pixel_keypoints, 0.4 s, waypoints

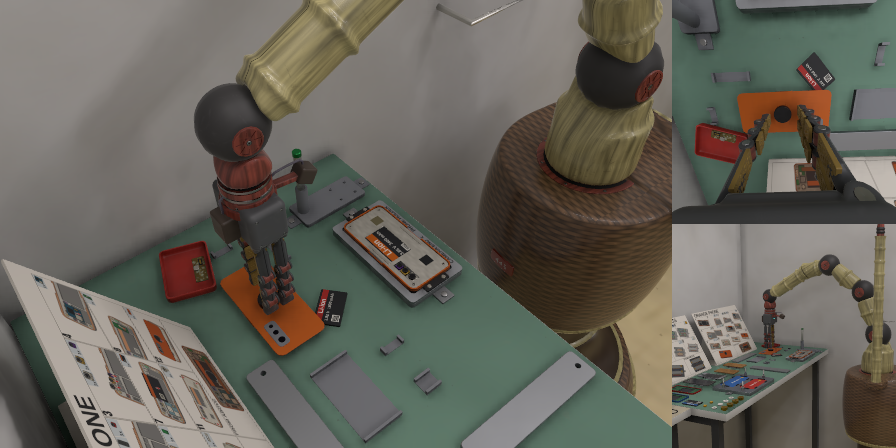R -98 84 845, 4 69 72, 61 55 -57, 44. Base. Camera 1567, -4 -69 -72

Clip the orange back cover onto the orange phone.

R419512519419577517442618518 B500499500
